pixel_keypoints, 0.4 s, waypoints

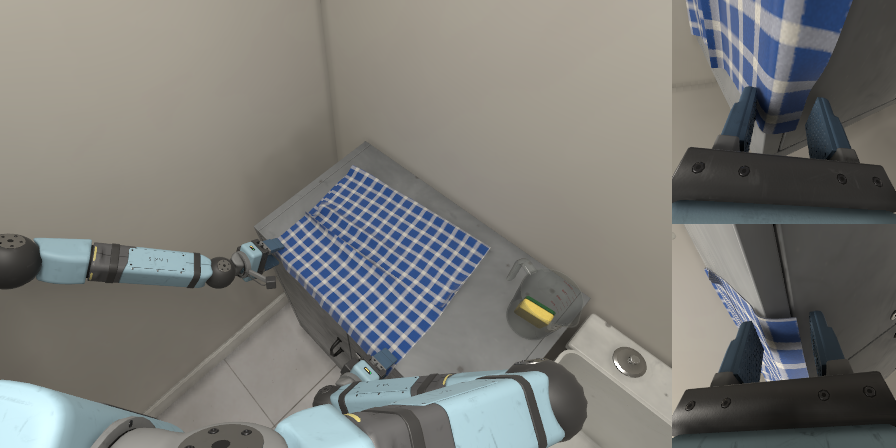R 106 319 911, 66 -22 72, -33 77 54, 47. L -169 78 1098, 66 -23 71, -32 78 54, 49. Camera 1839, -8 -54 -84

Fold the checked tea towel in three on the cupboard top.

R512749500 L399564499
